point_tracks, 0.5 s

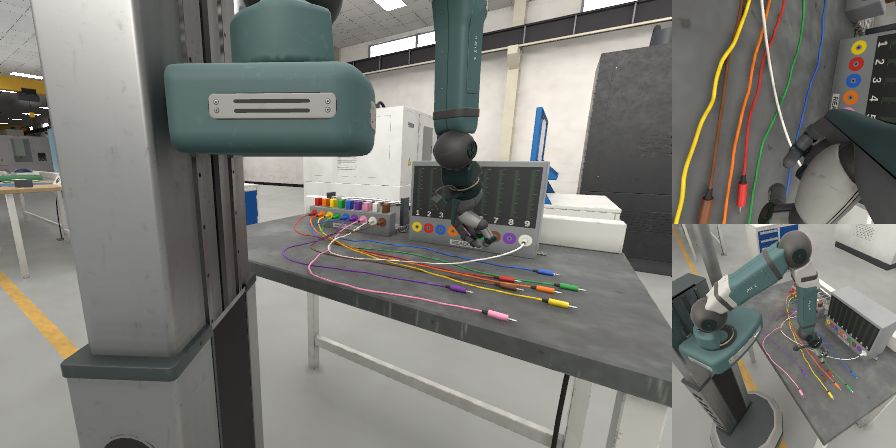R 330 52 688, 57 81 -11, -2 15 99, 11, tips 17 28 107, 17 66 108, 6 43 74. Base. Camera 260, 0 -98 -20
0: (451.6, 202.5, 0.701)
1: (488.5, 245.9, 0.673)
2: (481.4, 247.0, 0.704)
3: (0.017, 0.028, 0.107)
4: (0.017, 0.066, 0.108)
5: (0.006, 0.043, 0.074)
base: (0.000, 0.000, 0.000)

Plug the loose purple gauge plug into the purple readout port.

0: (443.0, 205.5, 0.662)
1: (472.1, 257.2, 0.639)
2: (469.4, 254.9, 0.669)
3: (0.017, 0.029, 0.107)
5: (0.006, 0.044, 0.073)
